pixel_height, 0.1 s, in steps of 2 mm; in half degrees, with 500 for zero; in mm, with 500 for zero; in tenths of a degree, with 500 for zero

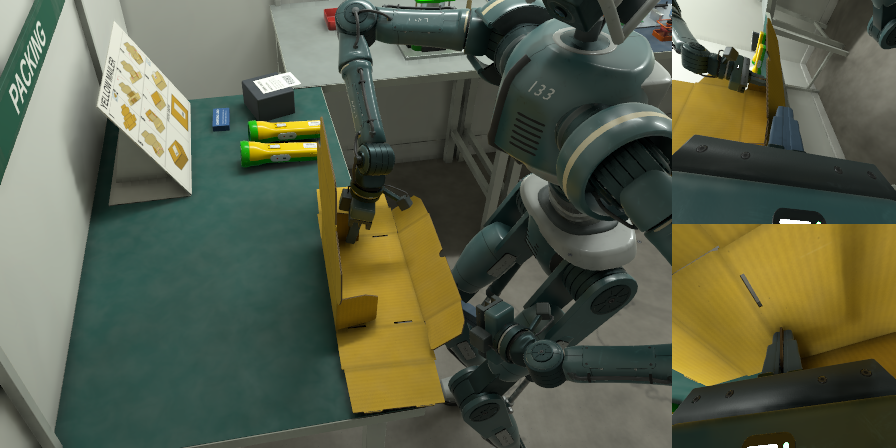R 28 920 968, -22 98 -2, -4 -3 -100, 2. L 225 896 750, -54 26 80, 15 97 -21, 0. Base. Camera 1737, 0 67 74, 100 1 0

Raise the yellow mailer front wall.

R351241400503501498498 L447294431488512492501 B500500500
